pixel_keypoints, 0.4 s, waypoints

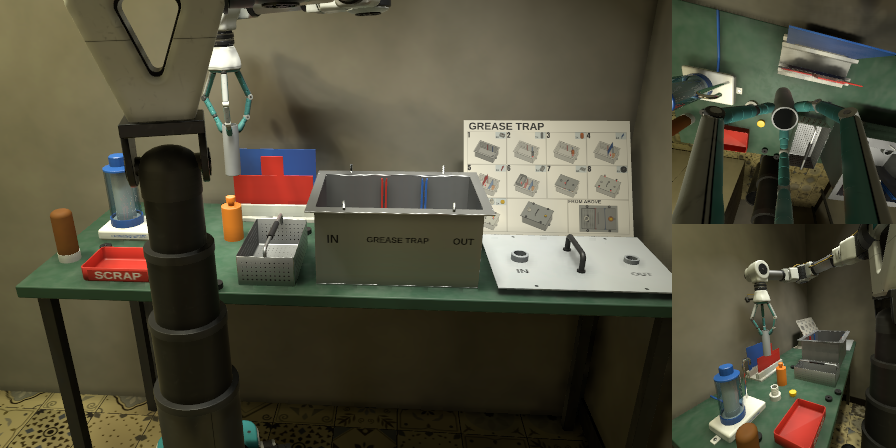R -268 -239 1465, 2 92 38, 92 13 -37, 33, tips 0 -22 198, 20 12 199, -21 12 199. Base. Camera 610, -1 -92 -39

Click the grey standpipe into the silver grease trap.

R390285496388356495401358499t500516496i474487490m525486490 B414478501
